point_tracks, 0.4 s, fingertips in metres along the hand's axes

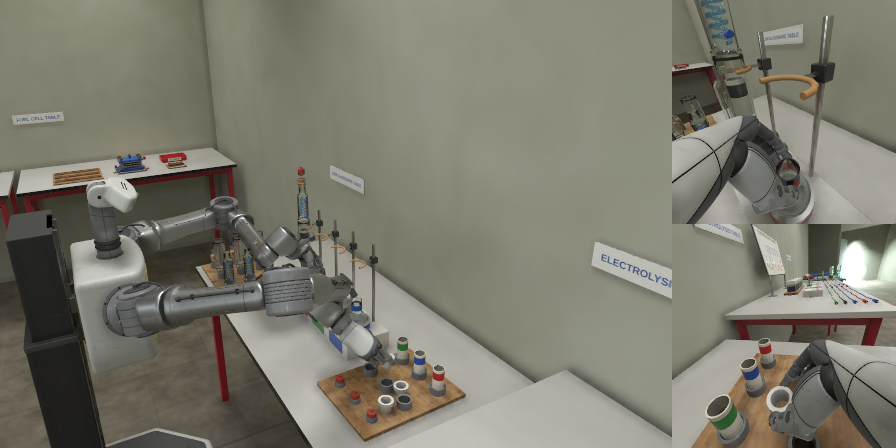R 142 371 1436, 60 61 52, 43 30 -85, 21, tips 14 23 134, 17 72 135, 7 48 68, -11 47 60. L -58 167 1797, 52 79 33, 6 35 -94, 32, tips 14 -25 134, 25 -74 135, 6 -73 135, -11 -47 60. Base. Camera 924, -2 -94 -35
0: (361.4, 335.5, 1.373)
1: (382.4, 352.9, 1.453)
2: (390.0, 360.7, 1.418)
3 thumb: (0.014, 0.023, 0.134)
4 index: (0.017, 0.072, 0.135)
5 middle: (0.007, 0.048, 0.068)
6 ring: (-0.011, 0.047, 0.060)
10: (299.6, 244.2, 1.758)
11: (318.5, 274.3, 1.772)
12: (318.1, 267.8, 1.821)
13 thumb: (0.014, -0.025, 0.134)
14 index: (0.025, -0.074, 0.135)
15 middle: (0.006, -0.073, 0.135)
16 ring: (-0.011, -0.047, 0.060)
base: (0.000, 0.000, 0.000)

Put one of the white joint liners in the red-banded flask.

0: (349.7, 315.5, 1.382)
1: (372.1, 335.0, 1.457)
2: (376.8, 339.5, 1.436)
3 thumb: (0.016, 0.042, 0.130)
4 index: (0.019, 0.054, 0.130)
10: (297.8, 234.2, 1.745)
11: (316.3, 266.6, 1.747)
12: (316.5, 257.4, 1.818)
13 thumb: (0.012, -0.013, 0.134)
14 index: (0.025, -0.087, 0.135)
15 middle: (0.006, -0.088, 0.135)
16 ring: (-0.011, -0.044, 0.068)
